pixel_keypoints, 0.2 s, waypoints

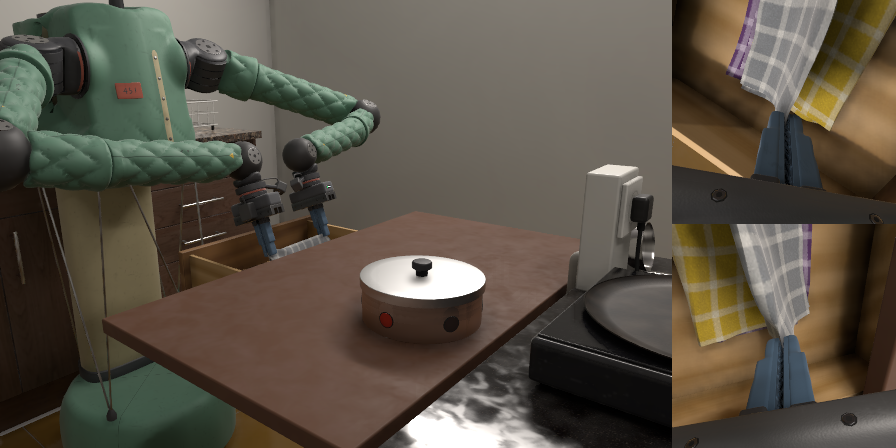R -148 59 1267, 29 96 1, 81 -24 -53, 2. L -33 21 1463, 29 96 1, -81 24 53, 2. Base. Camera 1146, -2 -97 -26

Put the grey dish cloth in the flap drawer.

R418461501429540502438536499 L473445500482513502491509499 B500500500
